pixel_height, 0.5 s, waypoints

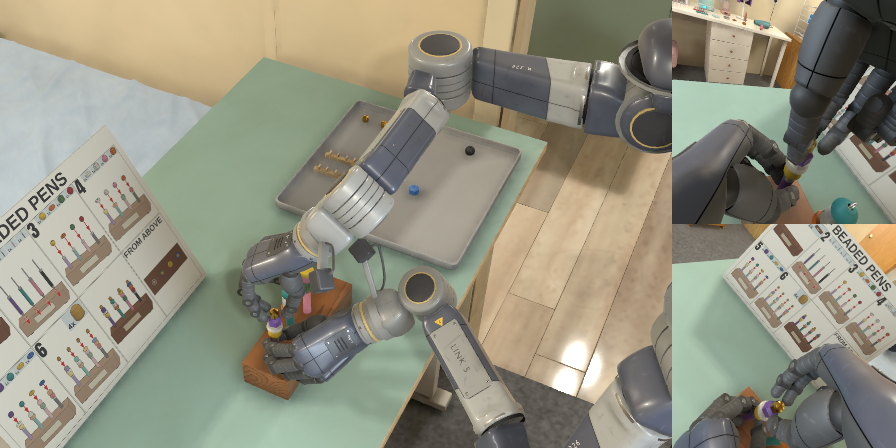R -86 955 809, 1 100 0, -99 1 16, 16, tips 14 30 125, 24 62 126, 6 61 125, -10 40 62, -21 40 56. L -89 1025 809, -68 57 46, 56 0 83, 5, tips 15 -37 124, 21 -55 125, 5 -58 125, -12 -52 122, -27 -53 109. Base. Camera 1111, 0 70 72, 100 0 0

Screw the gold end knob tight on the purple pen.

R273309156499397500501t501501500i500500500m500501500r500500502l500499503 L274341086500500500495t500489497i500506498m500508497r500499500l500500500 B500500500
